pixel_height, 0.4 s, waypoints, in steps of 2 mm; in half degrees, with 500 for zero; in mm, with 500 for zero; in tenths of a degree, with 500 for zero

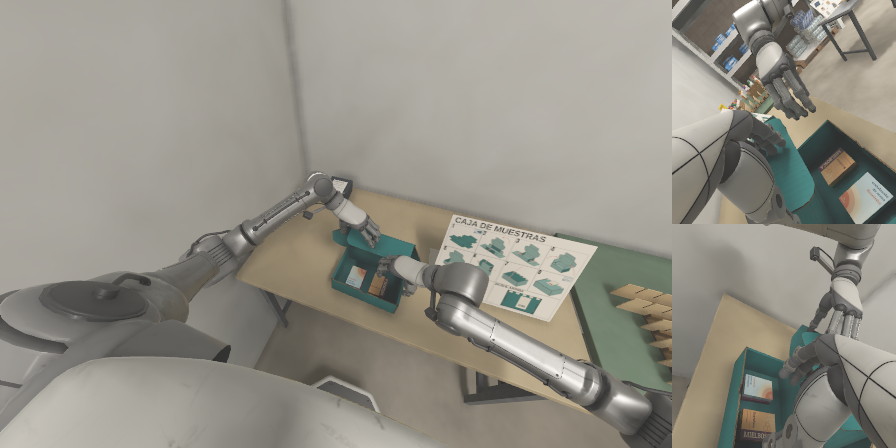R 171 632 306, -8 99 12, -68 -15 72, 70, tips 12 8 134, 25 94 135, 6 94 135, -12 95 131. L 72 607 457, 22 98 4, -85 17 49, 100, tips 9 8 134, 25 -110 135, 6 -107 136, -12 -111 131. Base. Camera 1613, 0 76 65, 100 0 0

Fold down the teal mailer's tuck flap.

R403273507497466496501t500499500i500501500m500501500r500501500 L356237502500499501499t500500500i500500500m500501500r500501500 B500500500
